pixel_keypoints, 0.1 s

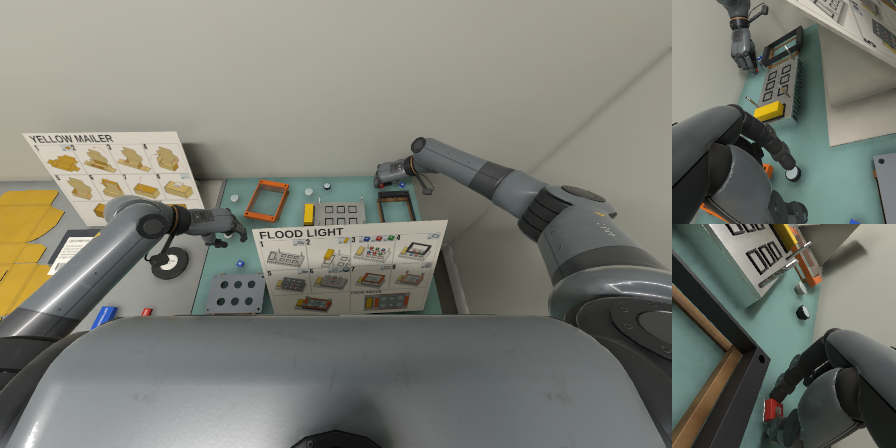R 171 -149 839, -8 16 98, -100 -5 -7, 4, tips 15 31 124, 25 59 125, 6 44 67, -13 40 59. L -281 43 609, 0 47 88, -87 43 -23, 18, tips 17 -22 124, 26 -71 125, 6 -44 75, -13 -40 67. Base. Head 0 62. Camera 688, 0 -47 -88

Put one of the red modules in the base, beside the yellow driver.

R556418487546437489543437490t503513496i499488496m500500499r500501498 L375489500t500500500i500500500m500500500r500500500 B500500500 E500500
